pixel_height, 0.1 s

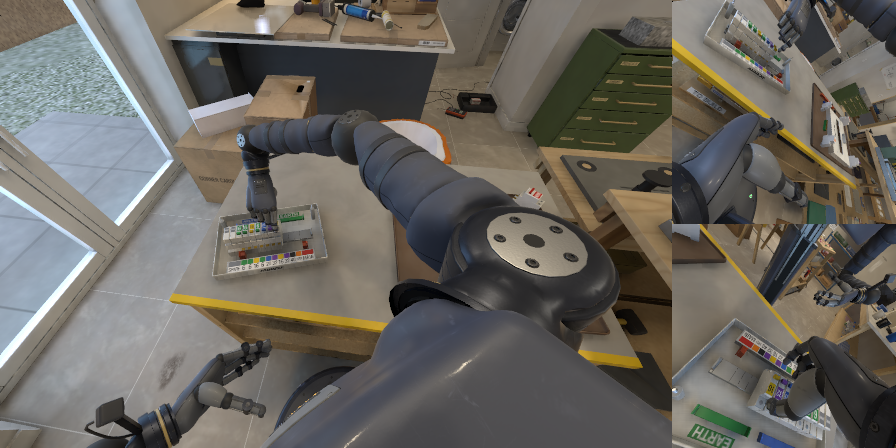R -178 564 449, 0 100 0, 18 0 -98, 38, tips 15 10 124, 15 83 125, 7 43 74, -10 41 65, -21 39 59. L -133 519 56, 98 18 9, 16 -42 -89, 96, tips 15 12 123, 21 -106 124, 4 -106 125, -13 -107 122, -28 -104 102. Base. Head -43 53. Camera 672, 0 79 61, 100 0 0

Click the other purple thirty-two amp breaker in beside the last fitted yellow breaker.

R274218110500500500501t500500500i500500500m500500500r500499501l500500500 L261373156500500500500 B500500500 E500500
